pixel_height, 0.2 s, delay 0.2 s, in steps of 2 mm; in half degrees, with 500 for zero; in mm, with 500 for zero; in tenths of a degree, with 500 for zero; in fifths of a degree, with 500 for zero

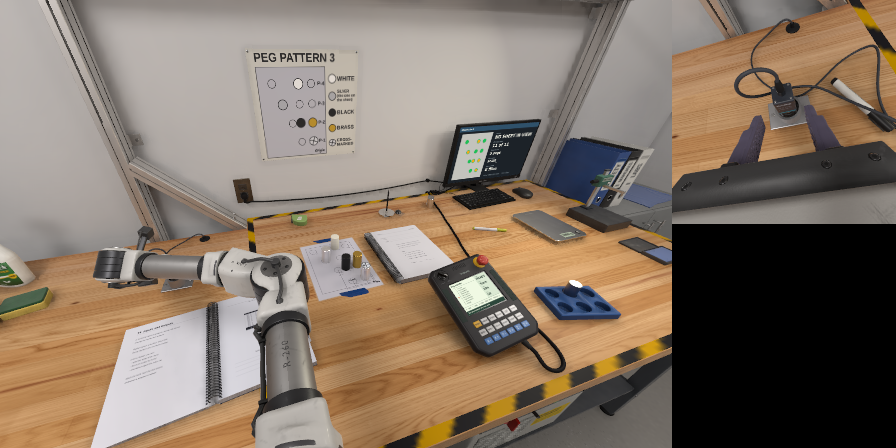R -497 505 565, -22 68 70, 96 1 29, 52. Base. Head -18 32. Camera 1492, 0 53 85, 100 0 0

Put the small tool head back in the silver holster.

R152268514500500500500
